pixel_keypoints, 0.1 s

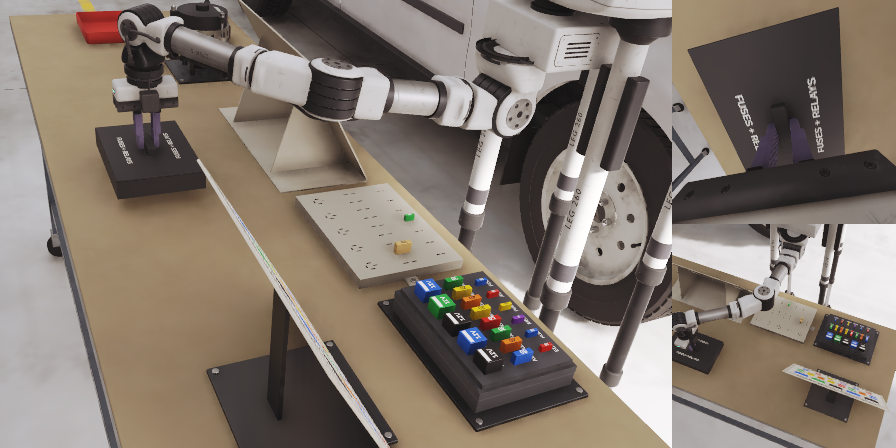R -360 -159 1391, -9 85 53, 90 -15 40, 17. Base. Camera 687, 9 -85 -52

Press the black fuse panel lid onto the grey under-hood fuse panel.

R312265469311358472321357468 B500500500
